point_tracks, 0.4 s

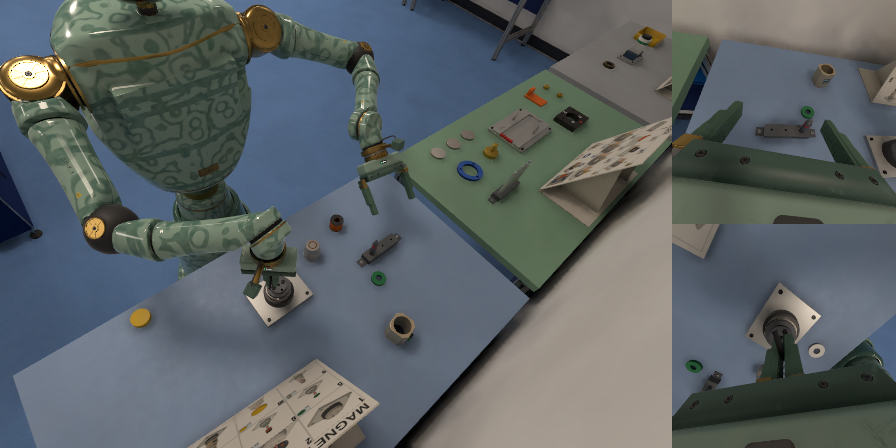R -146 129 785, -10 56 82, -99 -7 -7, 4. L 149 -57 904, 36 93 10, -86 37 -36, 110. Base. Camera 855, 10 -56 -82
0: (267.9, 253.9, 0.686)
1: (276.5, 280.0, 0.786)
2: (265.7, 279.4, 0.784)
10: (376.1, 158.1, 0.892)
11: (371.6, 210.1, 0.881)
12: (411.1, 193.0, 0.928)
base: (0.000, 0.000, 0.000)

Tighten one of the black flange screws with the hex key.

0: (265.6, 252.9, 0.688)
1: (271.1, 281.8, 0.783)
2: (266.8, 275.1, 0.791)
10: (376.1, 158.0, 0.893)
11: (371.7, 210.0, 0.881)
12: (411.1, 193.0, 0.928)
